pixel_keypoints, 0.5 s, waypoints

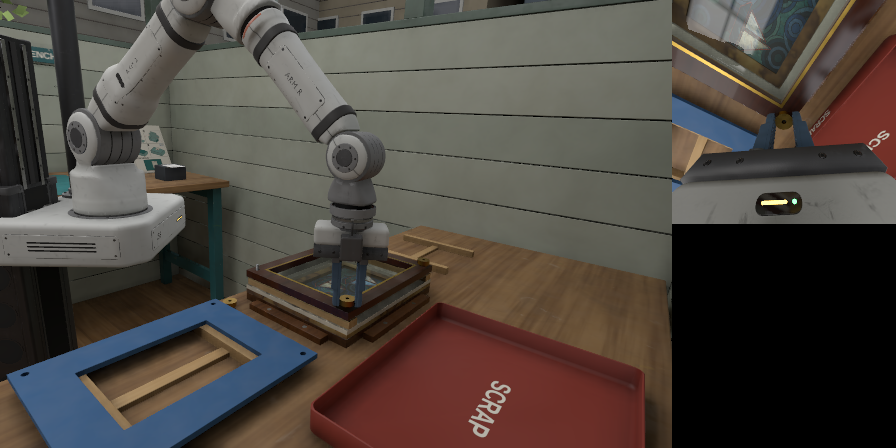R 18 117 617, -5 97 26, 100 5 -1, 24. Base. Camera 351, 5 -96 -26

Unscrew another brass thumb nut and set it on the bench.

R515500500503613476518603523 B500500500
